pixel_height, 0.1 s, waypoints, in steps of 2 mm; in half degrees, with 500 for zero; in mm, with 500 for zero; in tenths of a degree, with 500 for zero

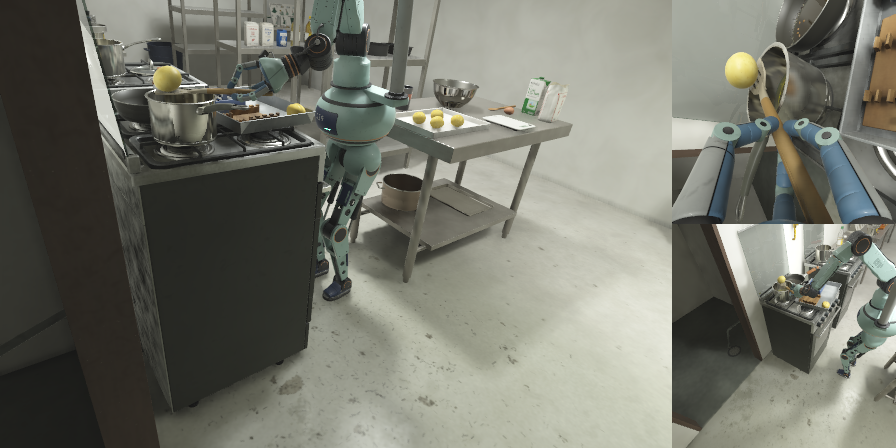R -249 262 1143, -86 45 -23, 45 89 5, 9, tips 0 -15 145, 5 4 146, -13 8 146. Base. Camera 1314, 5 49 87, 100 -10 0

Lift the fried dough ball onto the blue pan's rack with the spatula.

R237090526500507501499t501518490i479489485m526481479 B500500500
